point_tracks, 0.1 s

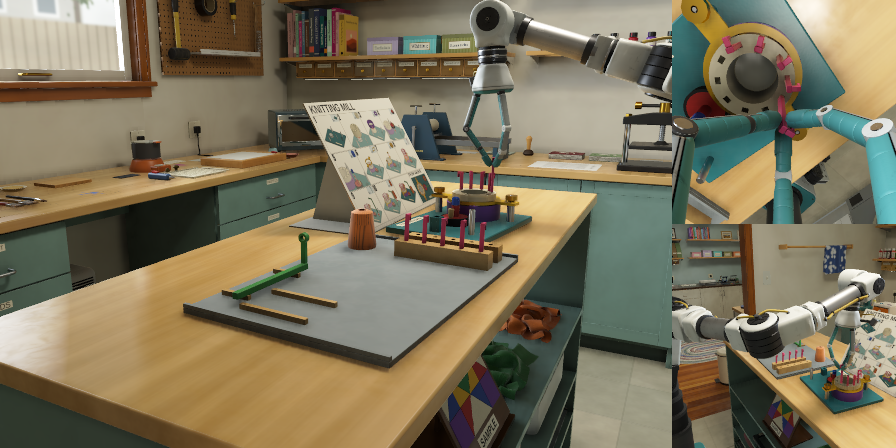R 339 -134 1320, 6 98 18, 97 -2 -25, 3, tips 0 -9 199, 7 4 199, -7 3 200. Camera 311, -1 -97 -23
0: (492.2, 103.5, 1.299)
1: (487.5, 160.6, 1.323)
2: (498.7, 160.2, 1.317)
3: (0.000, -0.009, 0.199)
4: (0.007, 0.004, 0.199)
5: (-0.007, 0.003, 0.200)

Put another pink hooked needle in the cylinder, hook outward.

0: (492.3, 105.8, 1.300)
1: (488.3, 162.7, 1.324)
2: (497.9, 162.3, 1.319)
3: (0.000, -0.003, 0.197)
4: (-0.002, 0.000, 0.196)
5: (0.003, -0.001, 0.196)
